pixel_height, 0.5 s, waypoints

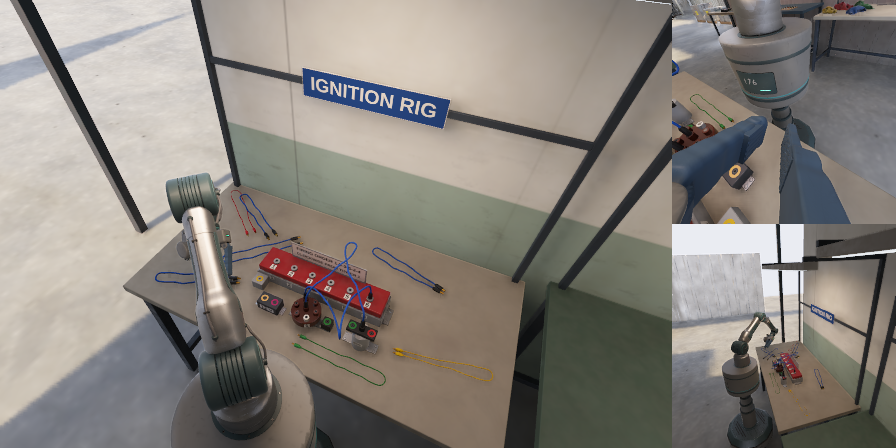R -368 982 713, 23 56 -80, -94 34 -4, 22. Base. Camera 1179, 1 71 70, 100 -2 0

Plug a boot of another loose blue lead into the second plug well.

R202280171474482530500
